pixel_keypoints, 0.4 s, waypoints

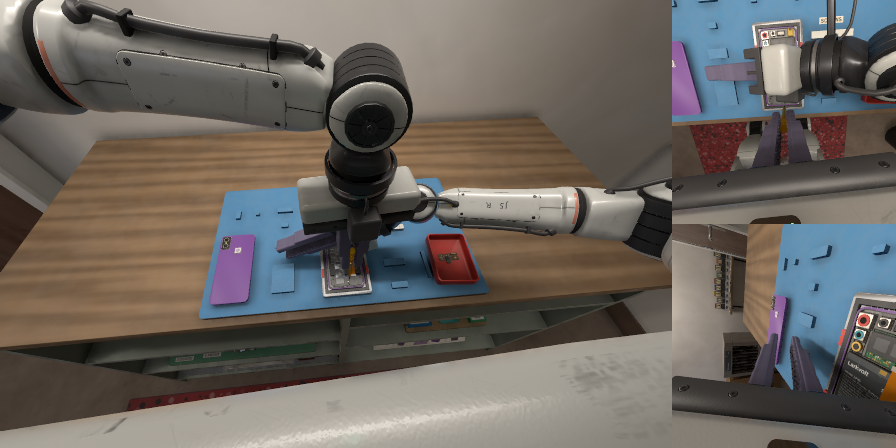R -96 49 506, -90 32 32, 44 49 75, 20. L 24 55 407, 0 58 81, 99 -14 10, 10. Base. Head -8 54. Camera 495, 0 -58 -81

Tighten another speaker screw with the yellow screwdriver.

R505507502445529502457541502 L519479508519555492511543519 B500500500 E496497
